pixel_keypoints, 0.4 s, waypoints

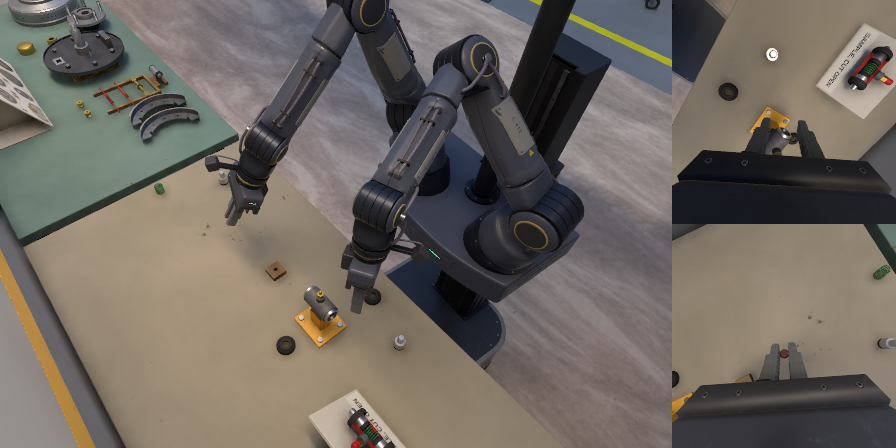R -238 -16 1054, -45 65 61, -31 -76 58, 12. L 46 143 895, -11 77 63, -30 58 -76, 38. Base. Camera 946, 2 -62 -79

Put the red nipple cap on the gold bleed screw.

R439446439423517438418505434 L556553527551641513535611510 B500500500
